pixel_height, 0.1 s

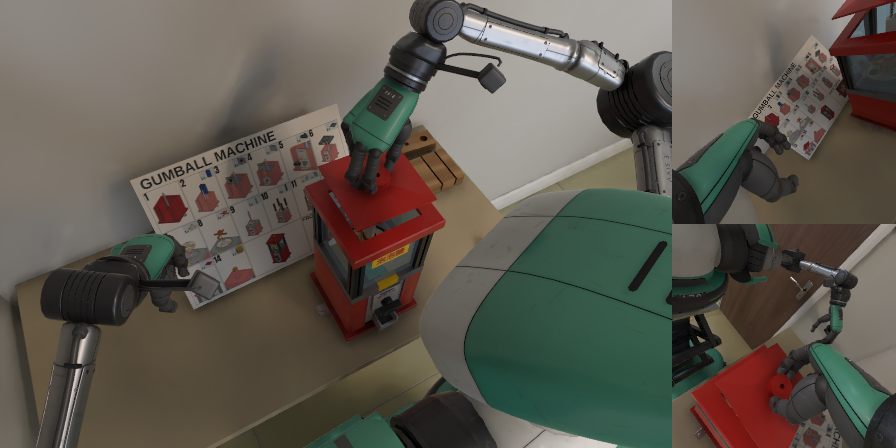R 66 537 447, 0 100 -1, -67 -1 -74, 31, tips 16 24 124, 24 68 125, 6 70 125, -10 42 56, -22 42 51. L -225 610 300, -1 100 1, 8 1 -100, 39, tips 14 -20 124, 24 -74 126, 7 -74 126, -10 -40 66, -21 -39 59. Base. Camera 925, 1 83 56, 100 -1 0

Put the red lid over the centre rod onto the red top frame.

R377175385500500501485t502528491i498486496m500485494r500500500l501500500 L173286315500500500499t500500500i500499500m500500500r500500500l500500500 B500500500
